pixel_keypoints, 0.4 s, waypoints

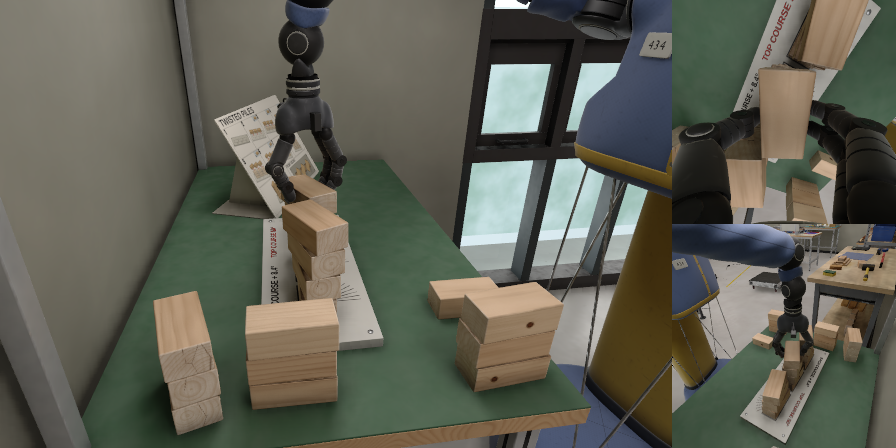R -56 -70 830, 1 90 43, 84 -24 49, 55, tips 0 -39 176, 15 38 178, -15 39 178. Base. Camera 486, 0 -90 -43

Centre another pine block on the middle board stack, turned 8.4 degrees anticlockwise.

R468354500452452497489440503t500494500i500506500m500506500 B500500500
